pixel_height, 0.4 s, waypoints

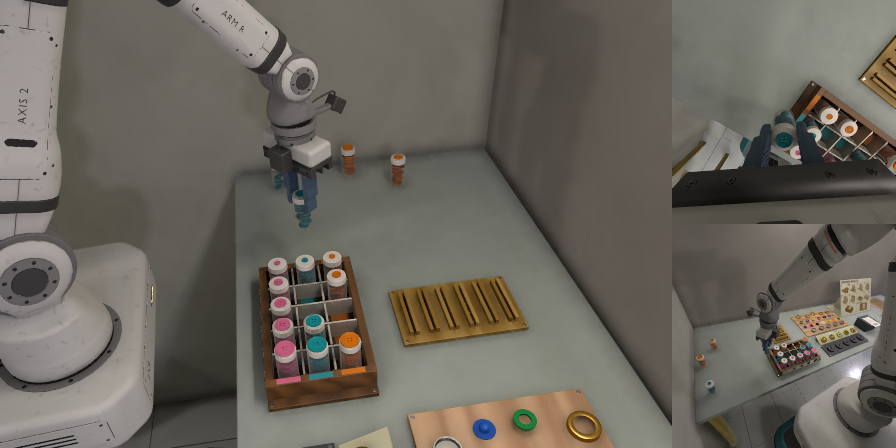R -84 565 795, 0 100 1, 73 0 -68, 30. Base. Camera 704, -3 61 79, 100 5 0

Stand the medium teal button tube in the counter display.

R305253128500490500495
